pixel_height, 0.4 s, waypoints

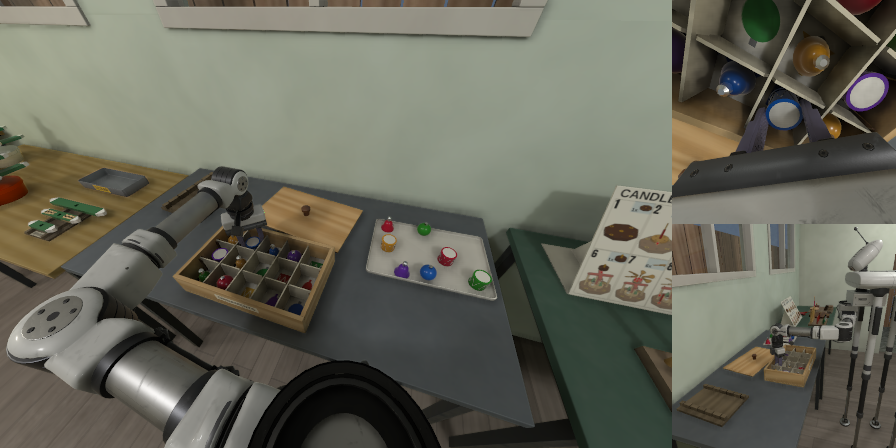R -261 532 464, -1 100 -1, -91 -1 -41, 44. Base. Camera 582, 0 70 72, 100 0 0

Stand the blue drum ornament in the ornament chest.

R252242046500501499515 B500500500
